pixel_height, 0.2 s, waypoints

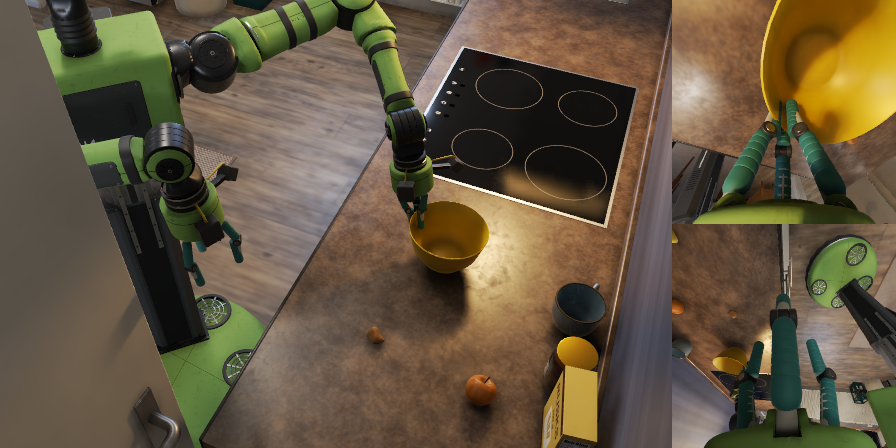R -195 818 660, 12 99 -1, -99 12 -10, 67. L 169 1016 924, 17 97 -17, 68 -24 -70, 7. Camera 1095, 0 74 67, 100 0 0

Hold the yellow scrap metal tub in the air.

R217264269500499500503 L408221104500520500493
